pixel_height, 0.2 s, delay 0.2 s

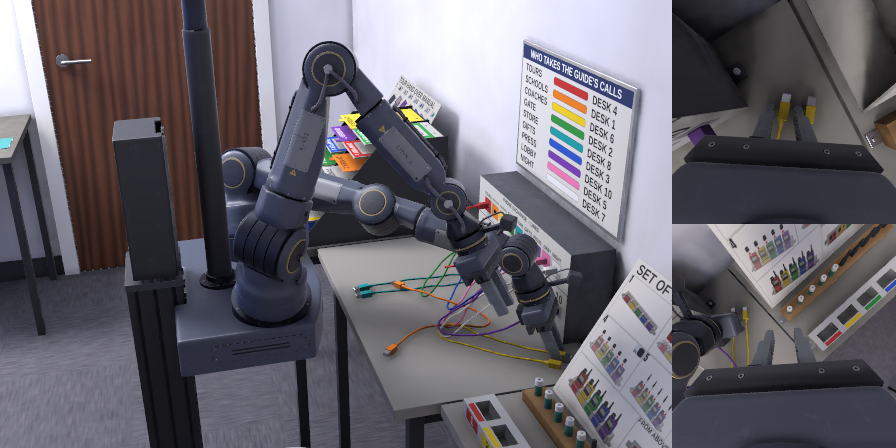R 285 747 1301, 45 86 -22, -43 0 -90, 28. L 422 922 1409, 37 91 -16, -38 0 -93, 28. Base. Camera 938, -1 40 91, 100 3 0

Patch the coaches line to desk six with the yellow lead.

R503303190 L556349017500500499474 B500500500
